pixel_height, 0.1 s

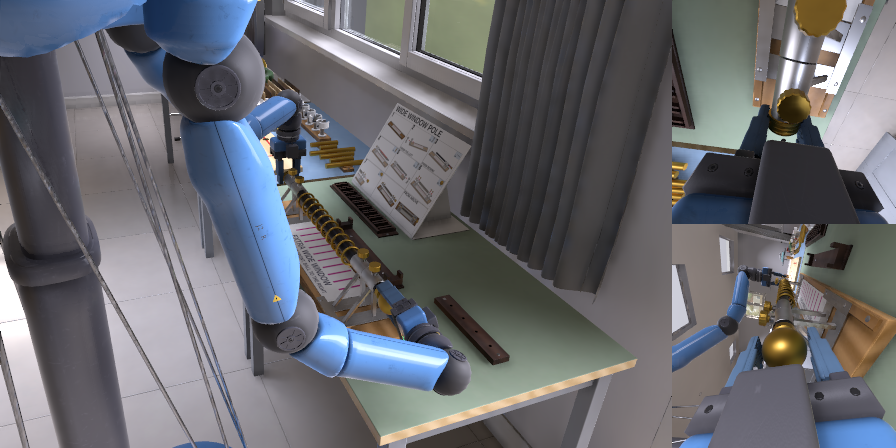R 135 669 956, -38 0 93, 33 93 14, 59. L -113 672 1559, 0 100 -1, -92 0 -38, 38. Base. Camera 781, 2 46 89, 100 -4 0

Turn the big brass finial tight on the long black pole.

R388299113522500445500 L287177110500500500491 B500500500
